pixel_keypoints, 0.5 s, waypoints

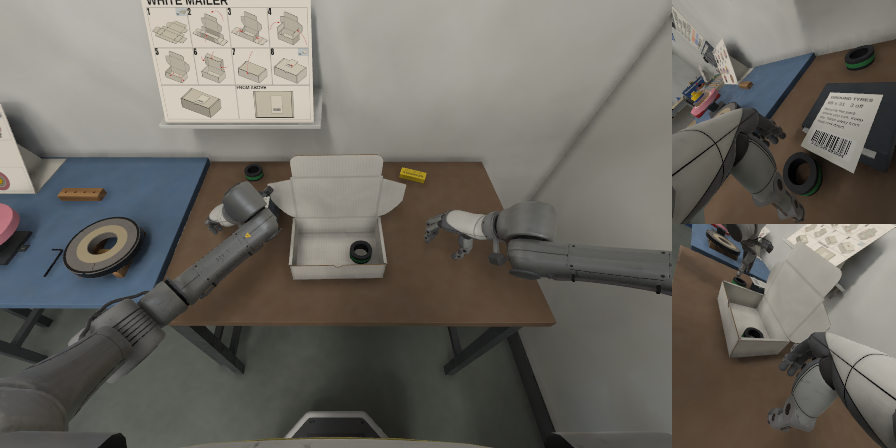R 278 59 767, -6 57 82, -70 -61 37, 59, tips 12 13 134, 24 88 135, 6 89 135, -12 89 131. L -297 25 873, 1 63 78, 88 37 -31, 97, tips 9 6 134, 25 -107 136, 7 -108 136, -11 -108 131. Base. Head 0 52. Camera 779, 0 -62 -79

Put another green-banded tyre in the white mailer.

R623492500619549498591517502t500500500i500500500m500500500r501500500 L390476516415527517387506513t501495500i500504500m500504500r500506500 B500500500 E500500
